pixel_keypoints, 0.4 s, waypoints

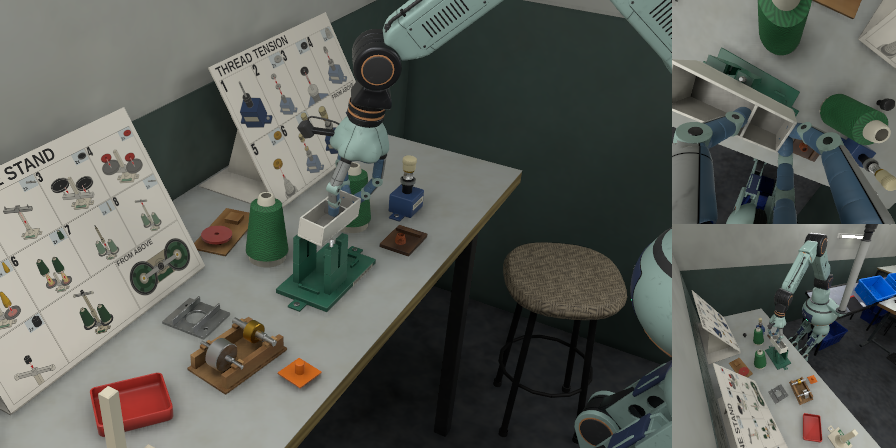R 23 -48 1378, -15 80 58, 52 -44 74, 32, tips 0 -49 147, 9 7 149, -9 7 149. Base. Camera 808, 3 -85 -52

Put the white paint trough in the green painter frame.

R525368501509466504520453496t500522496i493486494m507486494
